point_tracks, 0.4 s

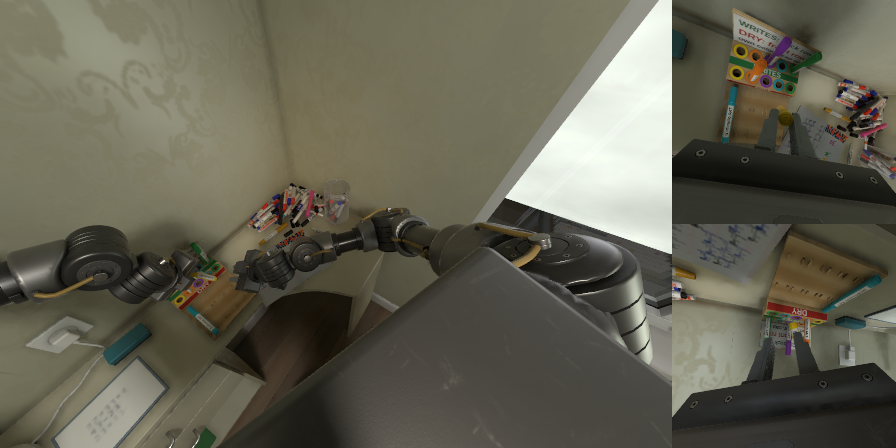R -304 150 681, -76 20 62, -12 89 -43, 27. L -402 136 615, -21 18 96, 54 -80 27, 17. Base. Camera 758, 0 -65 -76
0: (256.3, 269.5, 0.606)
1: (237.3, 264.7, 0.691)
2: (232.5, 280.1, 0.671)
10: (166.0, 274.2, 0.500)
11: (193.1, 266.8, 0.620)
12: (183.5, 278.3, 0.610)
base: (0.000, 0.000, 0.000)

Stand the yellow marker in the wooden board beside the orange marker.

0: (237.1, 290.5, 0.584)
1: (226.7, 283.2, 0.681)
2: (218.2, 298.5, 0.657)
10: (155.9, 284.6, 0.490)
11: (169.0, 282.2, 0.596)
12: (162.0, 288.4, 0.587)
